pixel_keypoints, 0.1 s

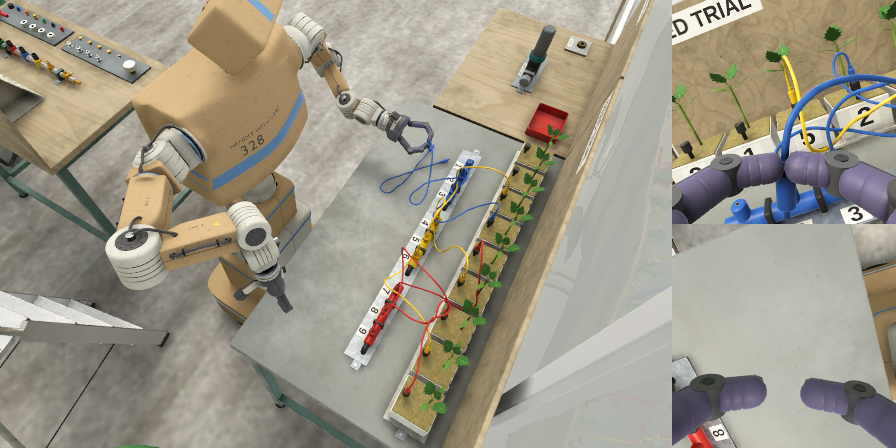R -143 183 1111, 6 56 83, -60 -64 47, 18, tips 0 -18 130, 0 17 130. L 294 -249 1407, 84 49 -26, -53 83 -15, 0, tips 0 9 131, 0 -8 131. Base. Camera 2083, 0 -52 -85

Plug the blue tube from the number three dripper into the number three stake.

R432577500445620498436600501t500500500i500500500 L559354499t500484488i500524481 B500502500
